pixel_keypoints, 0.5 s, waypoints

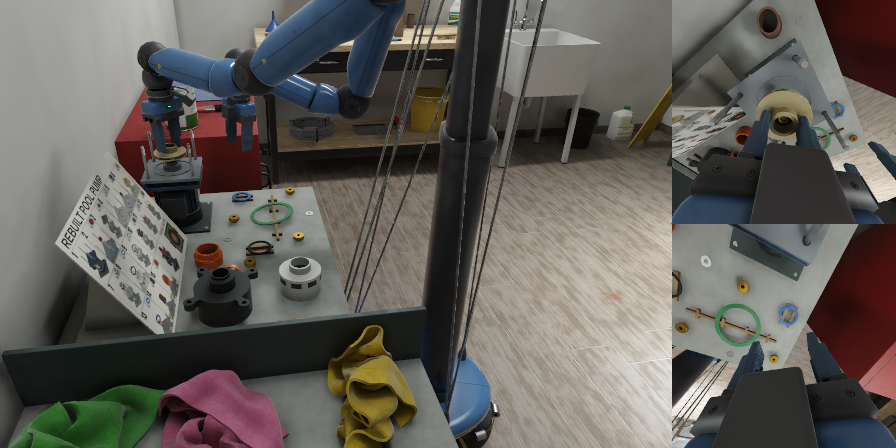R -278 -233 1448, -9 86 50, -69 -41 59, 63. L -441 -209 1334, -1 86 51, 54 -42 73, 39. Base. Camera 724, 1 -86 -50

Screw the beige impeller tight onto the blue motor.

R402316500 L326314500344379489323383511 B500500500
